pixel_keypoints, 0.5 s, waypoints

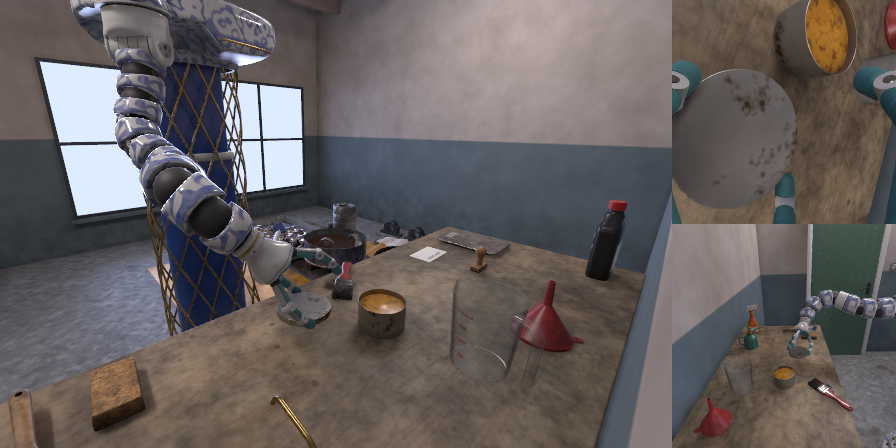R -45 135 620, 68 61 42, 60 -12 -79, 118, tips 0 -70 147, 53 31 148, -60 36 147. Camera 419, 1 -96 -29

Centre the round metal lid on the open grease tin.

R467524547489573534527572567t500505501i500500500m505494501
